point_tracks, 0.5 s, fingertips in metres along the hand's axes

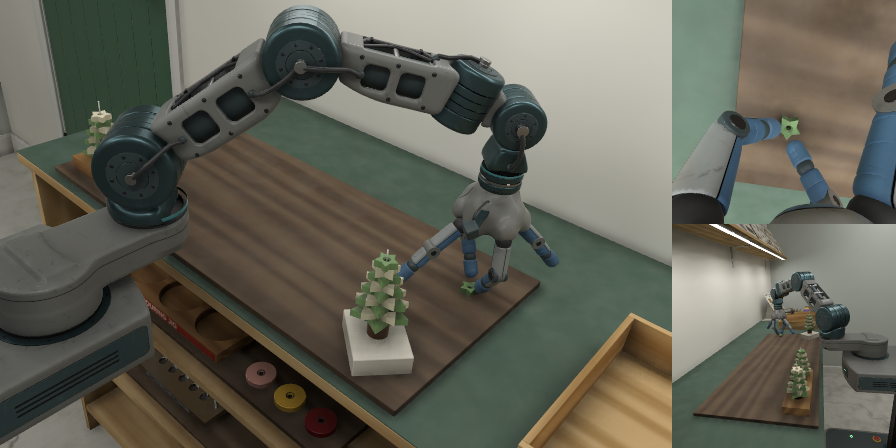R 215 78 997, -7 84 54, -25 -54 80, 16, tips 0 -18 158, 124 0 138, 0 17 157, -124 0 138. Base. Camera 639, 6 -84 -54
0: (492.0, 207.5, 0.931)
1: (481.0, 281.5, 0.982)
2: (471.0, 267.1, 1.011)
3 thumb: (0.000, -0.018, 0.158)
4 index: (0.124, 0.000, 0.138)
5 middle: (0.000, 0.017, 0.157)
6 ring: (-0.124, 0.000, 0.138)
base: (0.000, 0.000, 0.000)

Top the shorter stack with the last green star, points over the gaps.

0: (491.4, 209.8, 0.934)
1: (480.2, 282.0, 0.988)
2: (472.3, 270.5, 1.011)
3 thumb: (0.000, -0.012, 0.158)
5 middle: (0.000, 0.012, 0.157)
